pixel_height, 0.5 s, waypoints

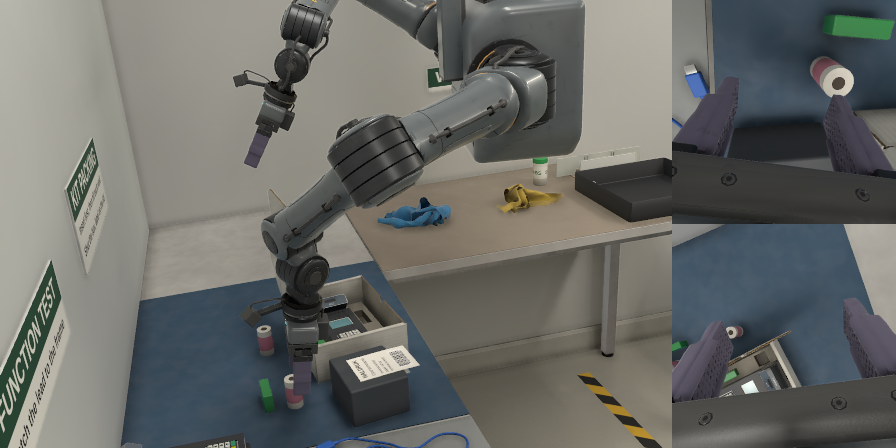R -215 408 1488, -50 87 0, -1 0 100, 91. L -132 697 1076, -14 99 6, -13 -8 99, 70. Base. Camera 797, -4 37 93, 100 10 0

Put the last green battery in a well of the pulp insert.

R254152391 L262366082493489493500 B500500500
